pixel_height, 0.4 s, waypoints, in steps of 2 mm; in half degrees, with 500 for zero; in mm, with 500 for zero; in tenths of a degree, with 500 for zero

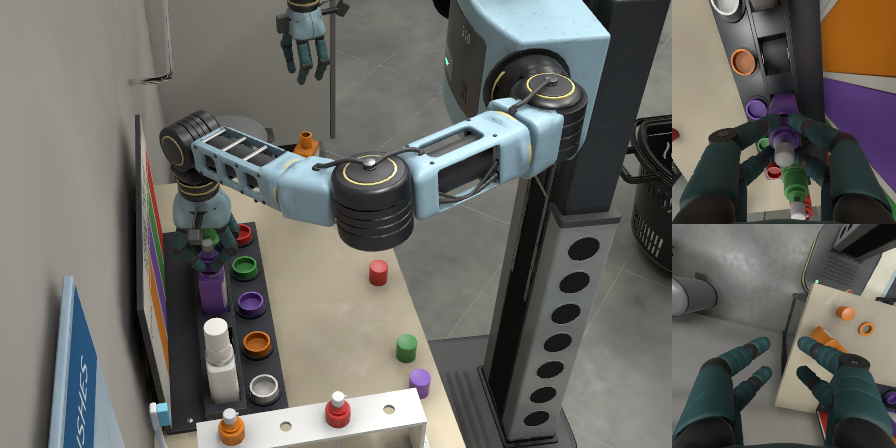R -59 790 1357, 0 100 0, 44 0 -90, 28, tips 19 -22 131, 19 22 131, -19 22 131, -19 -22 131. L -196 853 897, 0 100 0, -100 0 -1, 5, tips 19 11 129, 19 -10 129, -19 -10 129, -19 11 130. Base. Camera 1789, 0 66 75, 100 0 0

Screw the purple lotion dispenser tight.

R304069500i500500500m500500500r500499500 L208256468500584500506t499507501i500494500m500494500r500505500 B500500500
